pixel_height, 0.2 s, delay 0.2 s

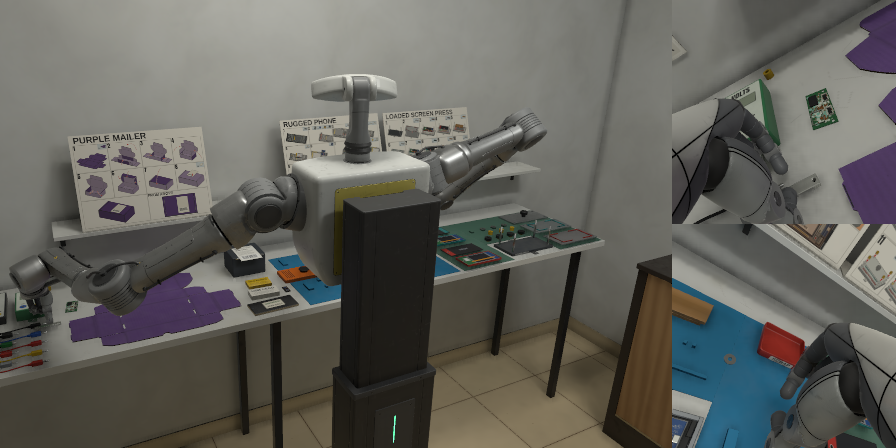R 286 743 1932, 0 100 -1, -23 1 97, 5, tips 17 35 122, 18 66 124, 7 47 80, -11 43 72. L -822 875 1478, 9 99 6, 56 0 -83, 6, tips 17 -35 122, 19 -67 123, 7 -47 80, -11 -44 71. Base. Camera 896, 1 35 93, 100 -2 0

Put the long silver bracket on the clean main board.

R411227153500500500499t500500500i500500500m500500500r500500499 L050323005500499500501t500499500i500500500m500500500r500500500 B500500500
